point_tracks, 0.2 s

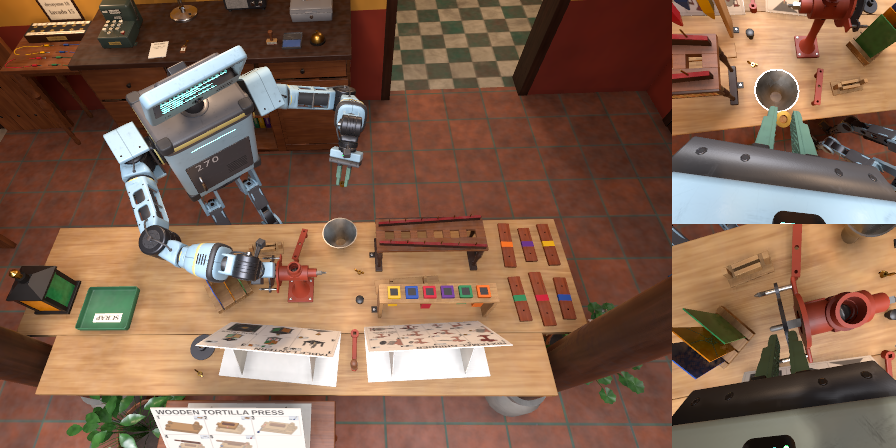R -240 166 1350, 11 19 98, 99 -3 -11, 14. L 23 -154 1448, -14 89 43, -95 -24 20, 19. Base. Camera 1454, -5 -51 -86
0: (254.3, 268.8, 1.233)
1: (260.5, 271.4, 1.352)
2: (270.1, 271.3, 1.348)
10: (346.2, 149.6, 1.396)
11: (336.2, 180.1, 1.452)
12: (346.5, 182.4, 1.444)
base: (0.000, 0.000, 0.000)

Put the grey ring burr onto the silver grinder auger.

0: (241.6, 271.0, 1.243)
1: (255.2, 273.4, 1.361)
2: (264.0, 273.1, 1.351)
10: (345.7, 149.6, 1.396)
11: (338.3, 180.7, 1.449)
12: (343.6, 181.9, 1.445)
